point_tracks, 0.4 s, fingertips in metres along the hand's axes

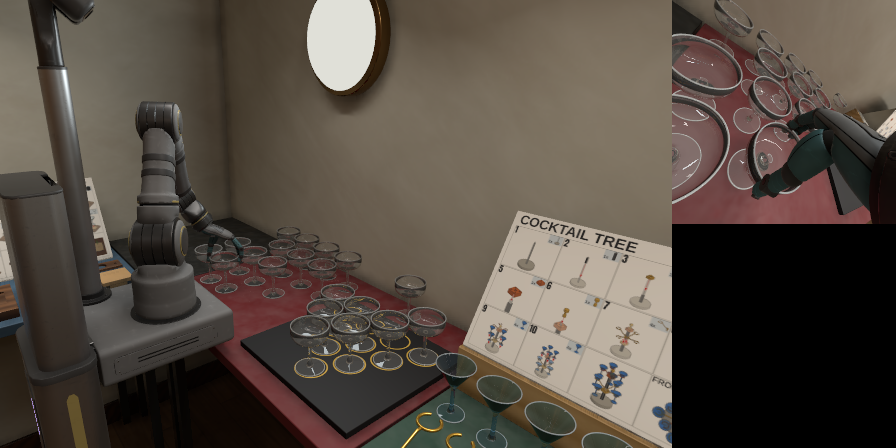R -331 101 1355, -1 95 31, 99 -2 11, 76, tips 13 -7 104, 18 82 105, 3 82 105. Base. Camera 1447, 2 -95 -31
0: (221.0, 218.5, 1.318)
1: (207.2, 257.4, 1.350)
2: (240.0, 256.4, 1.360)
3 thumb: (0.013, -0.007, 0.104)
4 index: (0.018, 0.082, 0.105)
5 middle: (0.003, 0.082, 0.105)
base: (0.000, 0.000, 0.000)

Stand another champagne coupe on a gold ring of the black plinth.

0: (222.6, 190.6, 1.289)
1: (211.0, 230.8, 1.323)
2: (239.3, 230.5, 1.329)
3 thumb: (0.013, 0.022, 0.107)
4 index: (0.017, 0.061, 0.106)
5 middle: (0.004, 0.069, 0.104)
